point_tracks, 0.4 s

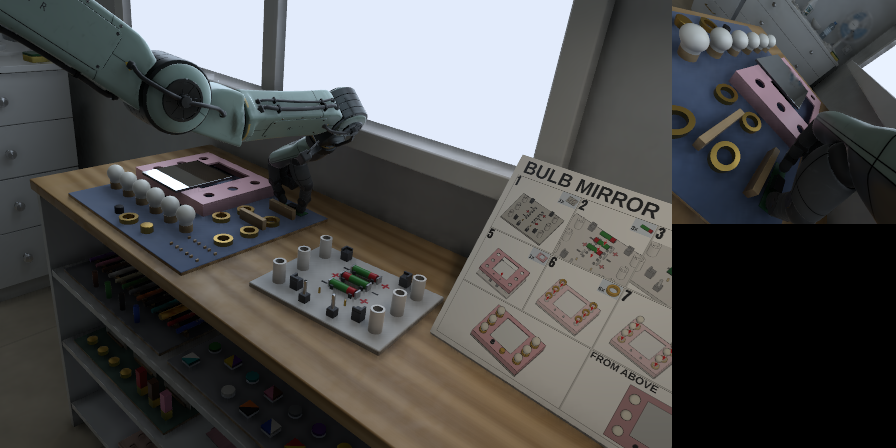R -94 -50 1181, 0 82 57, -78 -36 52, 18, tips 20 30 149, 20 81 150, 8 52 90, -14 48 80. Base. Camera 498, 9 -90 -43
0: (288.1, 149.2, 1.112)
1: (297.3, 202.7, 1.171)
2: (284.3, 196.7, 1.190)
3: (0.020, 0.030, 0.149)
4: (0.020, 0.081, 0.150)
5: (0.008, 0.052, 0.090)
6: (-0.014, 0.048, 0.080)
base: (0.000, 0.000, 0.000)

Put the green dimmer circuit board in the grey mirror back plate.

0: (287.8, 150.1, 1.112)
1: (297.3, 203.4, 1.171)
2: (284.3, 197.4, 1.191)
4: (0.020, 0.080, 0.150)
base: (0.000, 0.000, -0.001)
